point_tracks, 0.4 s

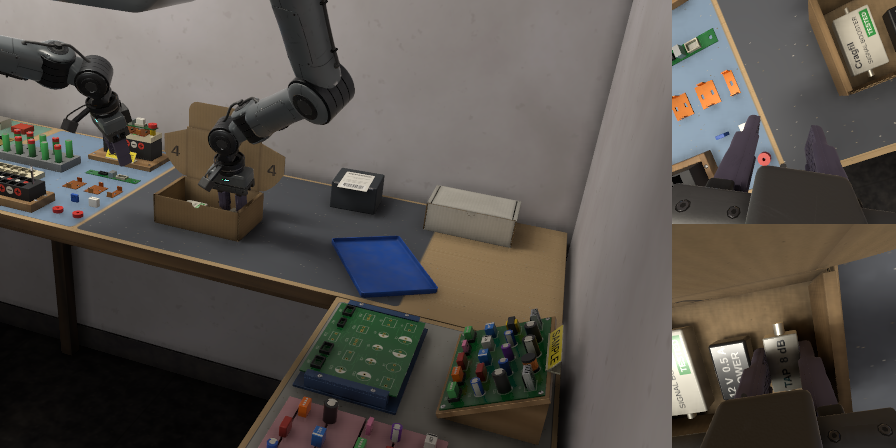R -241 -28 1658, -2 79 61, 95 21 -25, 29. L -495 -161 1605, 4 69 72, 59 57 -58, 45. Base. Camera 736, 9 -90 -42
0: (229.3, 168.6, 1.586)
1: (223.7, 209.2, 1.664)
2: (242.5, 213.4, 1.652)
10: (104.6, 110.1, 1.518)
11: (124.8, 159.9, 1.586)
12: (113.0, 145.4, 1.623)
base: (0.000, 0.000, 0.000)

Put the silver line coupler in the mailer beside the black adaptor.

0: (229.3, 176.4, 1.593)
1: (220.8, 215.7, 1.674)
2: (245.4, 221.3, 1.658)
10: (104.6, 110.0, 1.519)
11: (124.8, 159.9, 1.586)
12: (113.0, 145.4, 1.624)
